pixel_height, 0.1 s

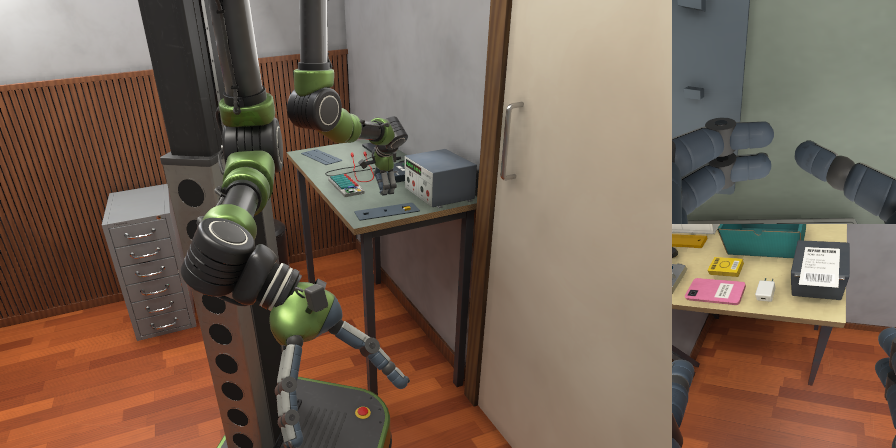R -15 431 415, 40 65 -65, -85 0 -53, 126, tips 0 -75 146, 12 74 147, -12 74 147. L 118 608 1488, -1 100 6, -28 -6 96, 14, tips 0 16 129, 12 -15 131, -12 -15 130. Base. Camera 648, -3 43 90, 100 6 0

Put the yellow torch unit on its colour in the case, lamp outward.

R346402218 L401198038499502500501t500500500i500500500m500500500 B500500500
